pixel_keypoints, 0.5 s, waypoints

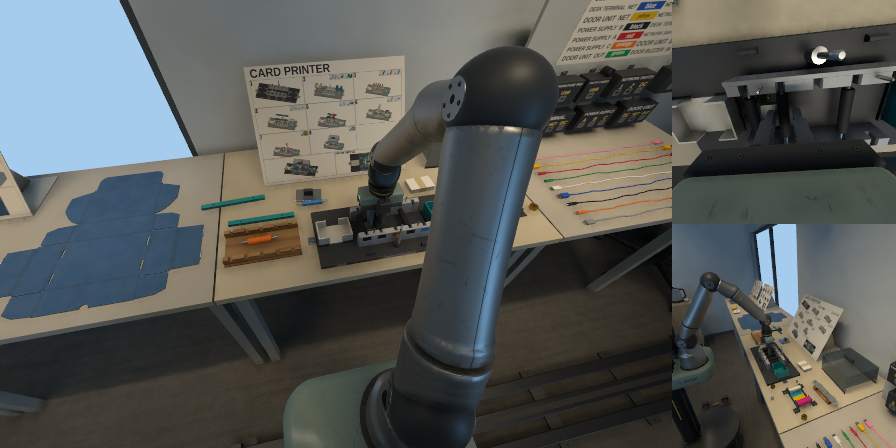R 115 -11 817, 0 64 77, 98 -15 12, 25. Base. Head -11 50. Camera 672, 0 -64 -77

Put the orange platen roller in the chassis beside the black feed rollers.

R526435457515488457529479466 B500500500
